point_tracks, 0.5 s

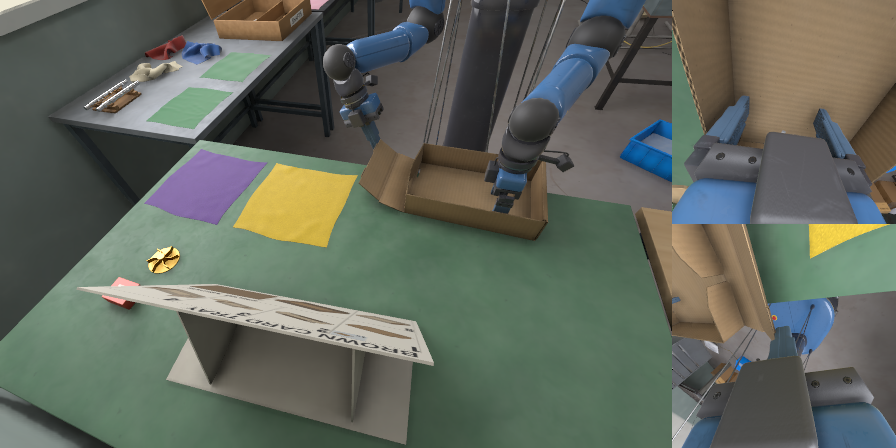R 109 -224 856, 46 68 57, -81 5 58, 0. L 375 -42 729, 10 64 76, 36 -74 57, 94. Base. Camera 578, -9 -64 -76
0: (356.7, 101.7, 0.787)
1: (378.2, 140.5, 0.850)
2: (371.8, 142.0, 0.861)
10: (513.0, 164.6, 0.638)
11: (497.3, 188.5, 0.761)
12: (494.1, 222.9, 0.696)
base: (0.000, 0.000, 0.000)

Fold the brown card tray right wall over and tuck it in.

0: (359.2, 99.0, 0.774)
1: (382.6, 138.2, 0.834)
2: (372.0, 140.6, 0.853)
10: (510.5, 168.9, 0.648)
11: (495.8, 191.8, 0.771)
12: (492.4, 226.0, 0.706)
